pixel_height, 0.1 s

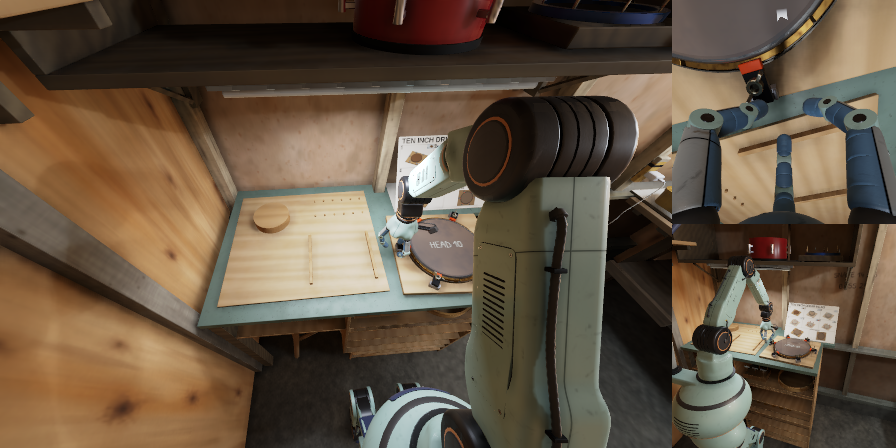R 205 638 438, 0 100 -1, -69 -1 -72, 43, tips 0 -27 146, 26 15 147, -27 16 147. Base. Head -5 50. Camera 707, 0 77 64, 100 0 0

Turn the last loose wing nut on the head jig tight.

R397242068500500500502t500497501i500500500m500500500 B500500500 E500500
